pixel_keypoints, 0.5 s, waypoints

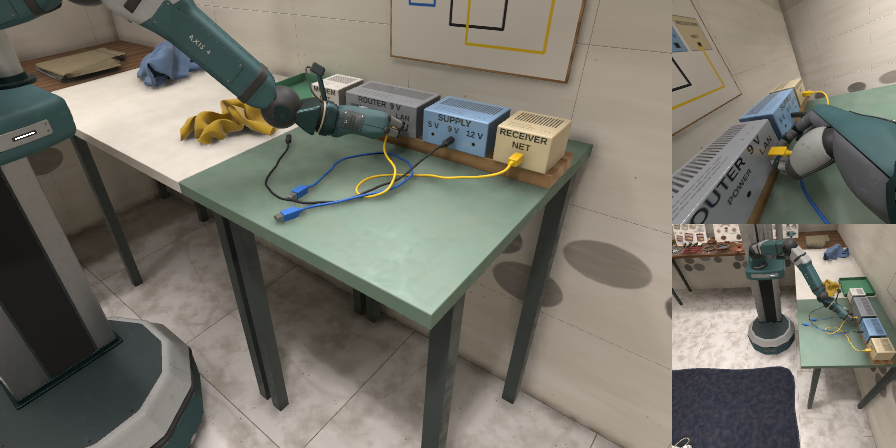R 118 -195 915, 63 -2 77, 74 31 -60, 4, tips 15 36 123, 17 65 126, 7 45 63. Base. Camera 417, -7 -82 -56

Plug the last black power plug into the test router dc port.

R509341475539354481555359471t500488501i498505499m499499510 B500500500
